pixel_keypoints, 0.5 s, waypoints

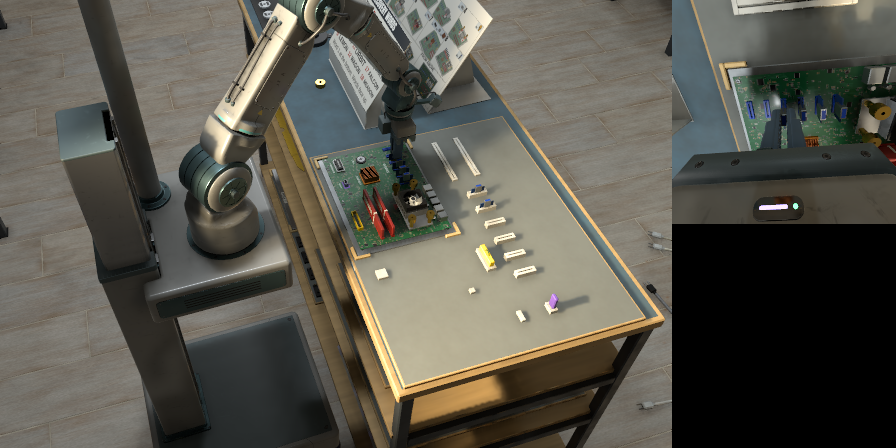R 147 -179 1744, 1 66 75, 30 72 -63, 7. Base. Camera 1257, -1 -66 -75

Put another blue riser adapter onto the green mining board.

R560339506557392504559399507 B500500500
